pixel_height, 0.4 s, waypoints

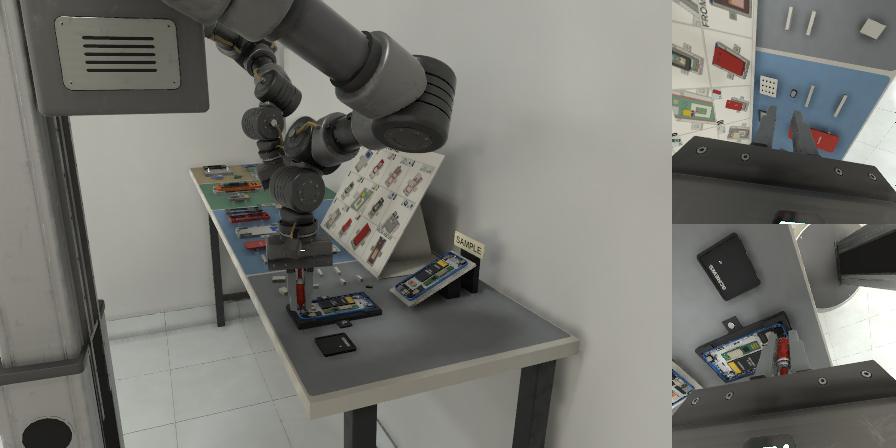R -65 391 814, 1 100 0, -98 0 -18, 15. L -96 297 1141, 32 94 15, -90 35 -26, 22. Base. Camera 430, 0 29 96, 100 0 0

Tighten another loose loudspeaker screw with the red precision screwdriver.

R300303036501593500486 L295205133 B500500500
